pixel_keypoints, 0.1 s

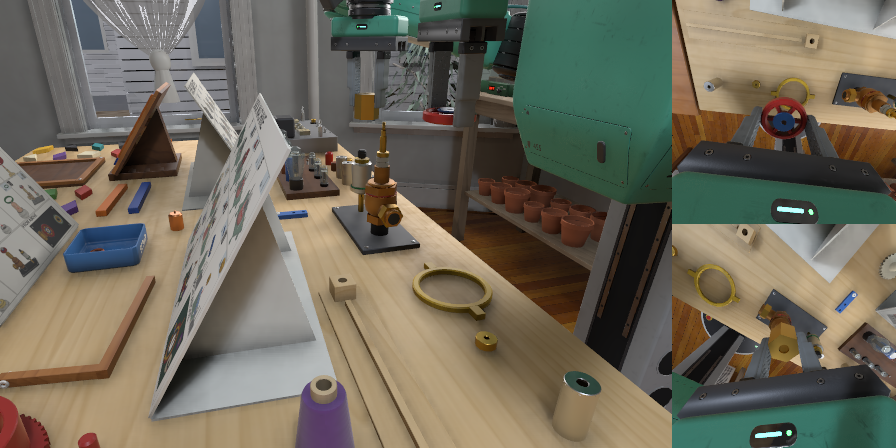R 51 -203 690, 0 92 39, -86 -20 47, 35. L 130 -129 484, 1 92 39, -20 -39 90, 59. Base. Camera 344, 0 -92 -40

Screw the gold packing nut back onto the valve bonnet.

R548187523551306537539305508 L623154501600325492626337510 B500500500
